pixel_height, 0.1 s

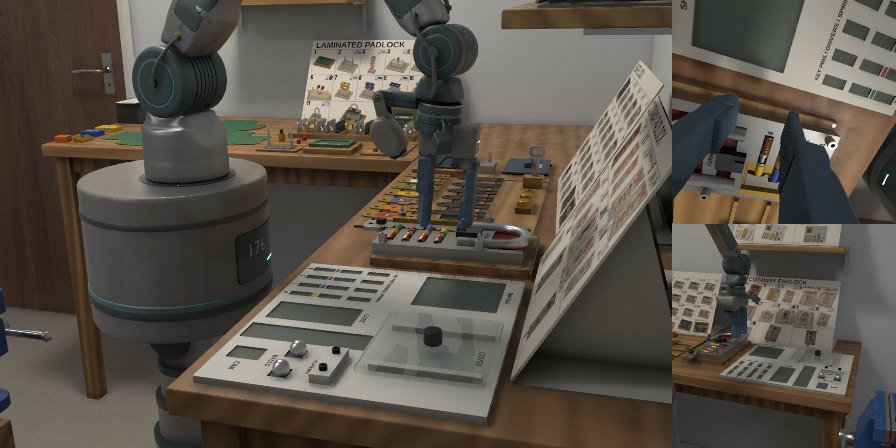R 132 335 1141, -9 100 2, -95 -9 31, 44. Base. Camera 423, -1 29 96, 100 3 0

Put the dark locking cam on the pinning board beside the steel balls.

R445209088500500497500 B500500500
